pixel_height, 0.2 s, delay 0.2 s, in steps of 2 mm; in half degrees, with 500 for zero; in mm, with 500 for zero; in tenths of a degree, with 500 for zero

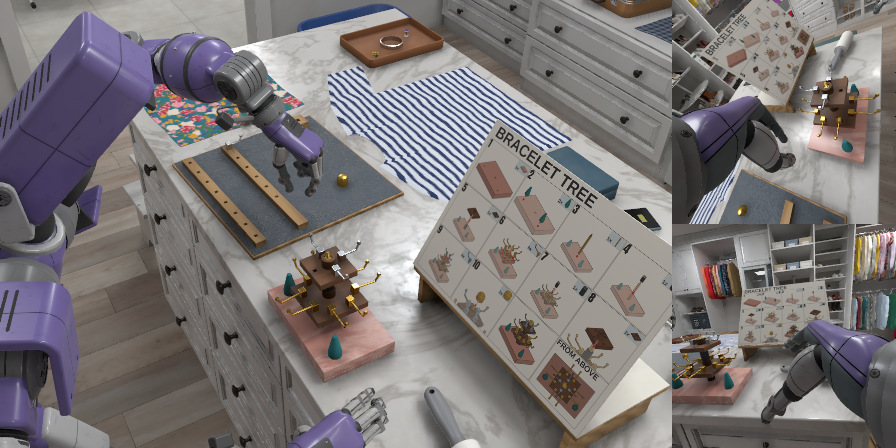R -6 863 612, 8 64 77, 88 -41 25, 96, tips 15 -12 123, 21 106 124, 4 106 125, -13 107 122. L -69 799 1052, -2 100 1, -96 -2 29, 10, tips 15 -29 124, 15 -65 125, 7 -43 74, -10 -40 66. Base. Camera 1904, 0 64 77, 100 0 0

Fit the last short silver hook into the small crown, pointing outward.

R333416521500500500500t500500500i500500500m500500500r500500500 L275166545500436500499t500500500i500500500m500500500r500500499 B500500500
